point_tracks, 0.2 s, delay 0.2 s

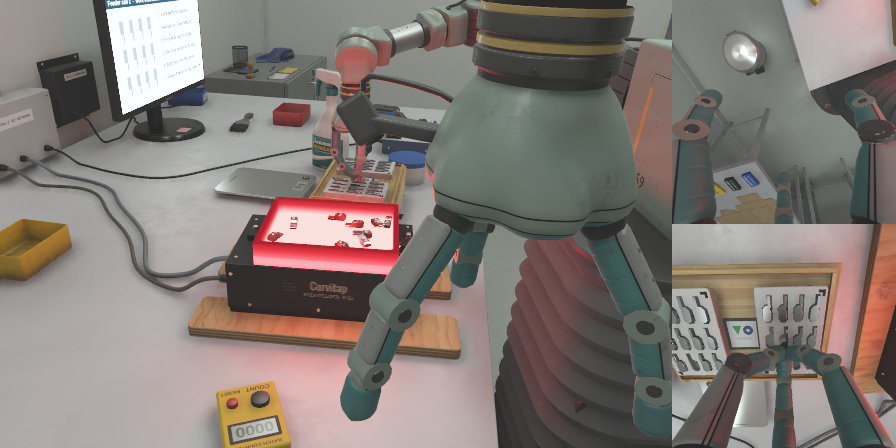R 37 -113 1107, -1 90 44, -68 32 -66, 0, tips 0 -7 147, 7 6 147, -6 3 146. L 86 69 294, -2 89 45, 5 -44 89, 142, tips 0 82 147, 71 -41 147, -71 -41 147. Base. Camera 517, 2 -89 -45
0: (353.8, 112.8, 1.054)
1: (355.7, 168.0, 1.114)
2: (349.5, 170.4, 1.101)
3: (0.000, -0.007, 0.147)
4: (0.007, 0.006, 0.147)
5: (-0.006, 0.003, 0.146)
10: (527.7, 138.7, 0.241)
11: (463.4, 269.9, 0.367)
12: (527.9, 471.4, 0.222)
13: (0.000, 0.082, 0.147)
14: (0.071, -0.041, 0.147)
15: (-0.071, -0.041, 0.147)
base: (0.000, 0.000, 0.000)

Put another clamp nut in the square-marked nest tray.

0: (353.6, 118.7, 1.061)
1: (355.2, 173.1, 1.121)
2: (349.0, 175.6, 1.107)
3: (0.000, 0.003, 0.141)
4: (-0.006, -0.003, 0.138)
5: (0.007, -0.004, 0.137)
